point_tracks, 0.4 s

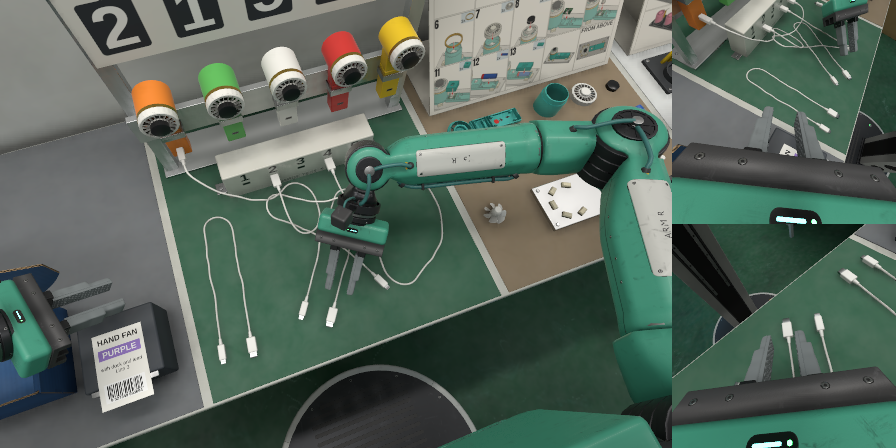R 8 102 719, -20 93 31, -97 -23 8, 27. L -316 101 582, 57 -20 79, 64 72 -28, 27. Base. Camera 766, 3 -37 -93
0: (354.5, 217.1, 0.681)
1: (352.9, 286.1, 0.717)
2: (326.3, 279.4, 0.721)
10: (2.3, 331.4, 0.487)
11: (114.9, 309.1, 0.575)
12: (98.4, 283.3, 0.588)
base: (0.000, 0.000, 0.000)

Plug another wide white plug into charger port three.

0: (348.0, 238.6, 0.694)
1: (346.4, 305.3, 0.730)
2: (320.3, 298.6, 0.733)
10: (2.3, 331.4, 0.487)
11: (114.9, 309.1, 0.575)
12: (98.3, 283.2, 0.588)
